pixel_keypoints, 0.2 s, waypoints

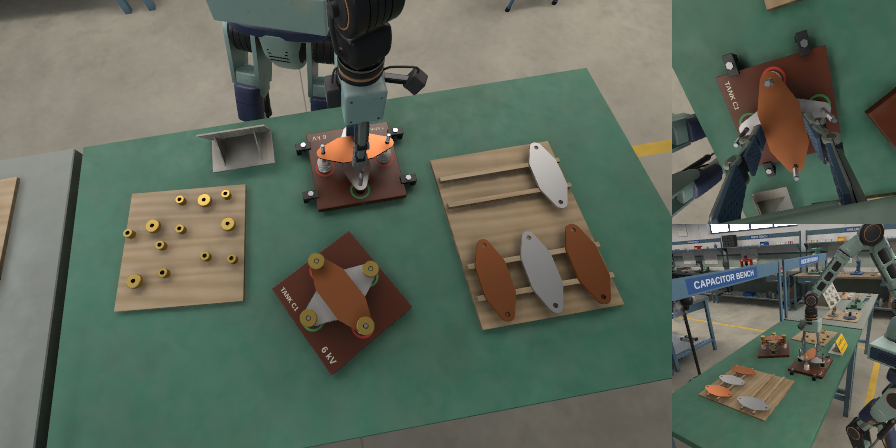R 39 -157 594, 3 32 95, 16 93 -32, 57. Base. Camera 602, -3 -33 -94

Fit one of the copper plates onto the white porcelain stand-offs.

R520330549515369536521411543
